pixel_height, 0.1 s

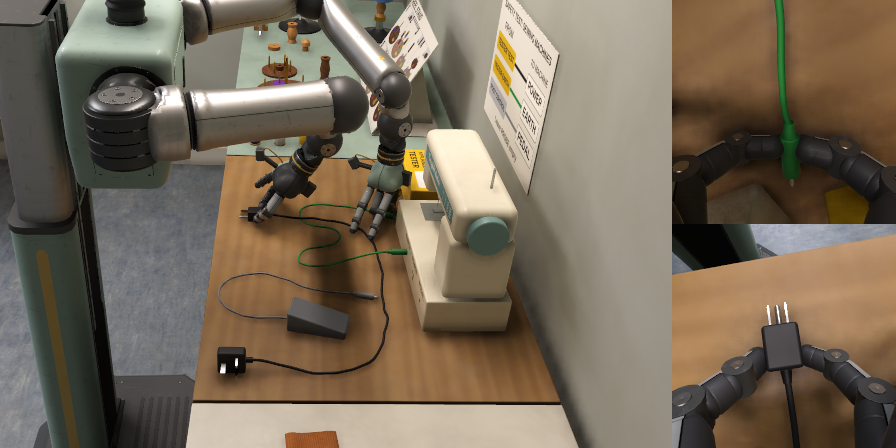R -113 934 1477, -57 82 2, 5 1 100, 18, tips 0 -19 144, 23 95 136, 0 17 146, -23 95 136. L 163 954 1513, -2 100 -4, 50 4 86, 6, tips 0 17 127, 23 -99 132, 0 -7 129, -23 -101 130. Base. Camera 953, 3 54 84, 100 -6 0

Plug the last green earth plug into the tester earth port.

R259211020500500500485t500539475i500493505m500446453r500493505 L381217000500500500494t500476483i500506505m500533468r500506505 B500500500
